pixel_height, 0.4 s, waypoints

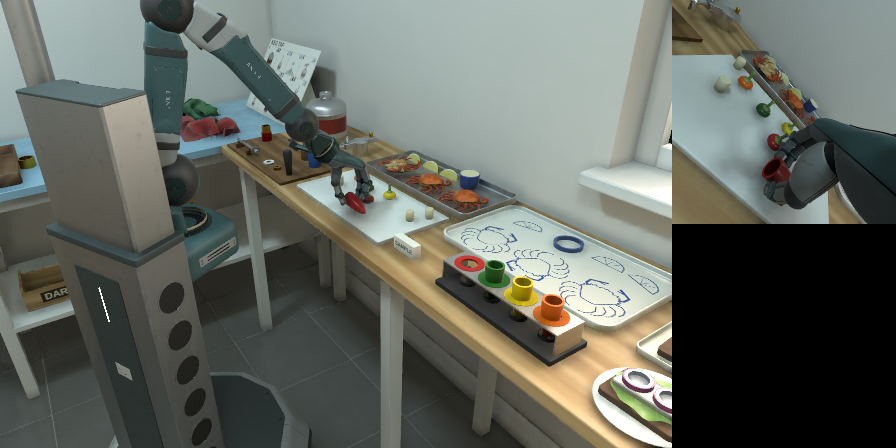R 17 558 1202, 7 99 -8, 87 -2 49, 29, tips 15 23 124, 24 67 125, 6 66 125. Base. Camera 605, -2 46 89, 100 4 0

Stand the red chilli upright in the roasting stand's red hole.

R368190092526547493486t500505499i500498500m500497499 B500500500
